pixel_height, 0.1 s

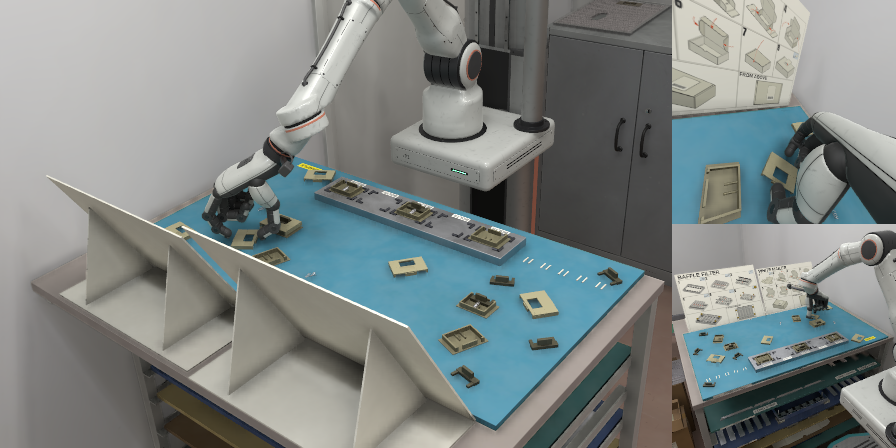R -252 881 1512, -3 100 0, -99 -3 13, 32, tips 22 29 161, 22 104 162, 9 62 105, -14 57 94, -30 55 85. Base. Camera 904, -4 50 87, 100 7 0

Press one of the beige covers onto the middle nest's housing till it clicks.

R244238017500500501498t501502495i501498495m500499499r500500500l500500500 B500500500
